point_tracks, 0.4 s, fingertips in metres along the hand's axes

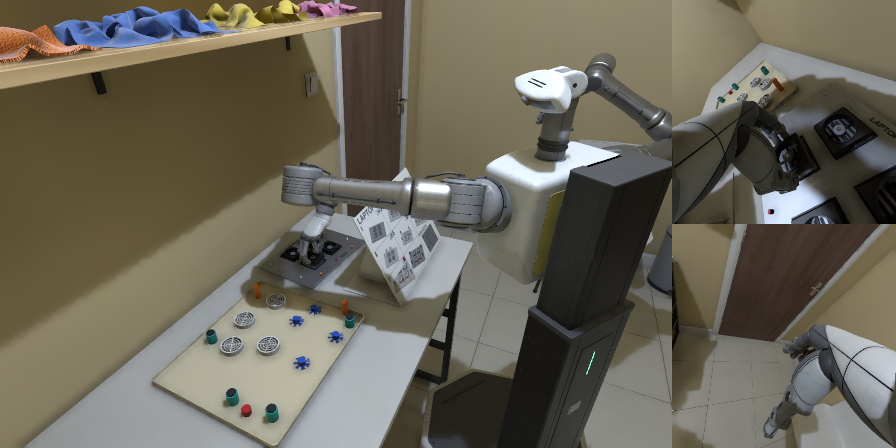R 803 -368 1504, 5 87 49, -46 -42 78, 104, tips 9 -10 133, 25 112 135, 7 113 135, -11 113 131. L -80 105 1397, 4 87 49, 56 -43 71, 53, tips 13 -16 134, 25 -85 135, 7 -85 135, -11 -46 60. Base. Camera 819, -5 -87 -49
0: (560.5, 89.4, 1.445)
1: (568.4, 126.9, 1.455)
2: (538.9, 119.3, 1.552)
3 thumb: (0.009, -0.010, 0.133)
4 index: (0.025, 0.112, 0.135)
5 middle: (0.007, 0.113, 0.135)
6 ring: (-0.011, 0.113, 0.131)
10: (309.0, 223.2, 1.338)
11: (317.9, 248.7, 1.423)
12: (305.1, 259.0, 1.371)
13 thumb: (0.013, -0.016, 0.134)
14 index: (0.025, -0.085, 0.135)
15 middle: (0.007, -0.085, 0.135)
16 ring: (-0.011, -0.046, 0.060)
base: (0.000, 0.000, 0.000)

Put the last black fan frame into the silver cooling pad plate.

0: (560.5, 89.5, 1.445)
1: (568.4, 127.0, 1.455)
2: (538.9, 119.4, 1.552)
10: (309.0, 223.6, 1.339)
11: (316.6, 250.0, 1.418)
12: (306.4, 258.3, 1.377)
13 thumb: (0.013, -0.031, 0.132)
14 index: (0.025, -0.076, 0.134)
15 middle: (0.007, -0.078, 0.134)
